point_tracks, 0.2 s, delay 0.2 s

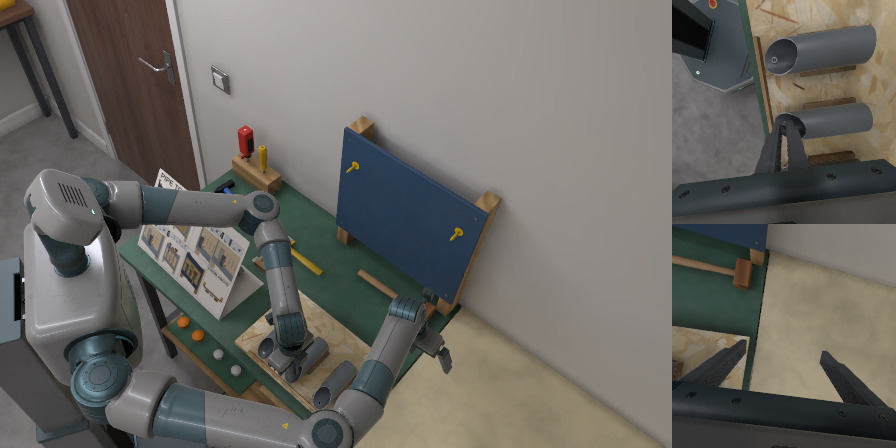R 228 333 1478, 27 52 81, 75 41 -52, 128. L -125 420 1620, -5 63 78, 65 -57 50, 10. Base. Camera 2423, 6 -63 -78
0: (416.1, 335.6, 1.381)
1: (400.2, 337.8, 1.517)
2: (448.0, 368.2, 1.440)
10: (290.2, 352.8, 1.526)
11: (294.2, 368.2, 1.627)
12: (287.1, 375.6, 1.612)
base: (0.000, 0.000, 0.000)

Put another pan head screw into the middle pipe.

0: (416.1, 335.6, 1.381)
1: (400.2, 337.8, 1.517)
2: (448.0, 368.1, 1.440)
10: (290.4, 353.4, 1.529)
11: (293.1, 370.1, 1.628)
12: (288.2, 375.1, 1.617)
